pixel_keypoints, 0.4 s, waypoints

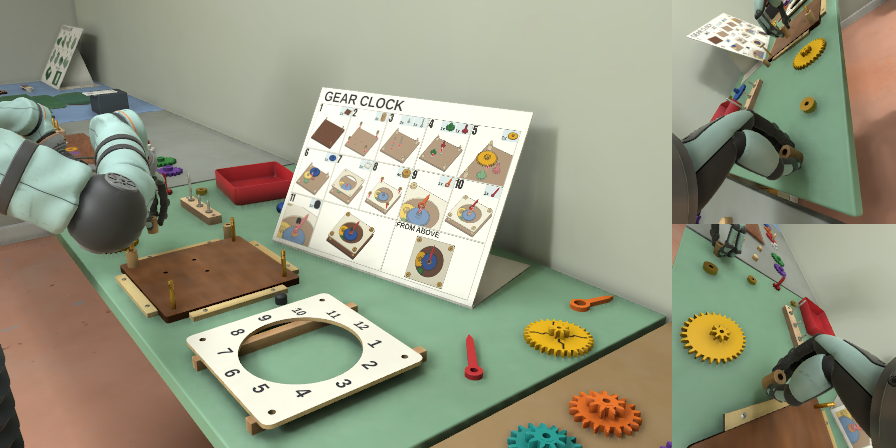R -325 -7 1159, 2 93 36, 20 -36 91, 11, tips 12 23 104, 18 48 106, 3 45 105. L -551 -46 1390, 2 94 35, -97 -7 24, 11, tips 13 -26 104, 18 -50 106, 3 -49 105. Base. Camera 461, -2 -93 -36

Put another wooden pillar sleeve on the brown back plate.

R317410372322524380329516372t501507499i499494498m500500500 L234385500239466499248467501t501492498i500505498m500502499 B500500500
